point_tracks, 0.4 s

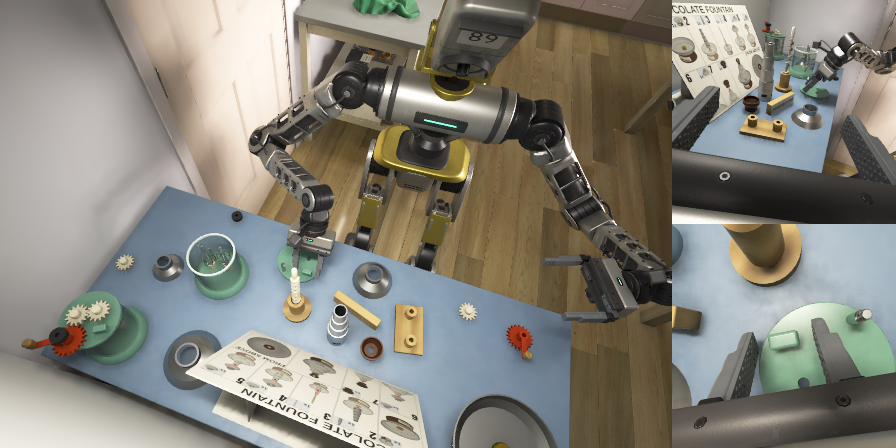R -76 120 965, -16 86 48, -96 -24 11, 49. L 452 129 751, -100 2 3, 0 -81 59, 110. Base. Camera 926, 4 -52 -85
0: (311.8, 229.6, 0.907)
1: (318.5, 272.3, 0.961)
2: (293.2, 265.6, 0.969)
10: (618.7, 286.1, 0.747)
11: (547.5, 258.9, 0.789)
12: (570.0, 317.5, 0.713)
base: (0.000, 0.000, 0.000)

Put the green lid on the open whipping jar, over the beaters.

0: (312.0, 230.7, 0.911)
1: (318.5, 273.1, 0.965)
2: (293.3, 266.3, 0.973)
10: (618.7, 286.1, 0.747)
11: (547.5, 258.9, 0.789)
12: (570.0, 317.6, 0.713)
